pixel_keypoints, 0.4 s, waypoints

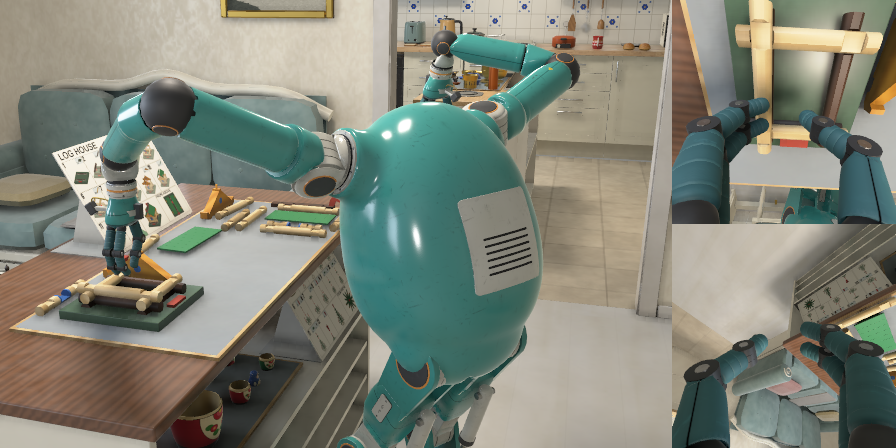R 266 -271 2122, -6 82 57, -80 29 -52, 32, tips 0 -25 145, 12 24 147, -12 24 147. L -430 83 1592, 0 96 28, 29 -27 92, 29, tips 0 24 145, 12 -23 147, -12 -23 147. Base. Camera 669, -1 -95 -30

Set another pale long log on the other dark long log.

R601292500601350499589355501t500500500i500500500m500500500 L337443569347516569336527571t500499500i500501500m500500500 B500500500
